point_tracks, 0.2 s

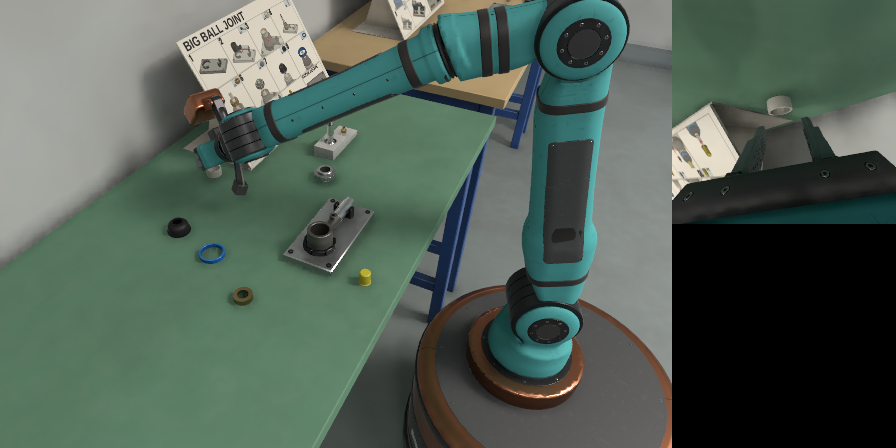R -267 -144 1145, -49 7 87, -79 40 -47, 48. Camera 1506, 1 -76 -65
0: (228.6, 145.7, 1.040)
1: (225.2, 151.1, 1.161)
2: (196.8, 161.9, 1.129)

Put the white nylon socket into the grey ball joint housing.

0: (229.4, 152.6, 1.051)
1: (225.0, 157.9, 1.170)
2: (199.1, 167.9, 1.141)
